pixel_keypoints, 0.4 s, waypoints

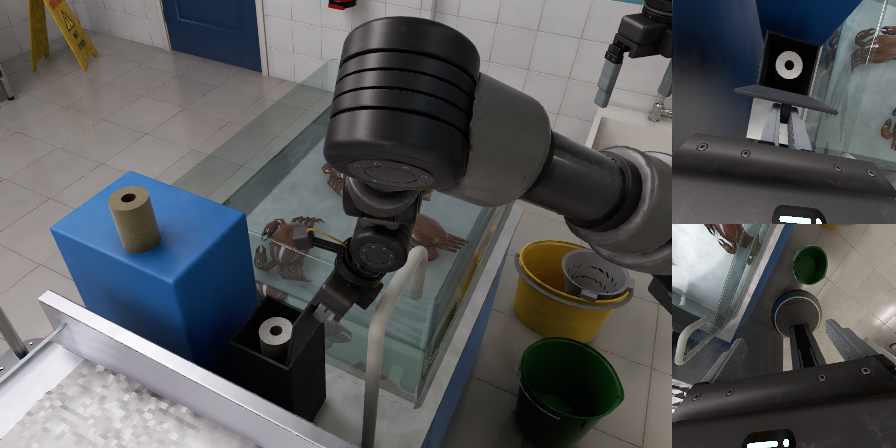R 472 -207 861, 0 75 66, 96 -19 22, 110. L -16 129 830, -36 56 74, 47 -58 67, 12. Camera 1652, 0 -75 -66

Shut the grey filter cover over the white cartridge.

R825190501 L501551509477604507469621511
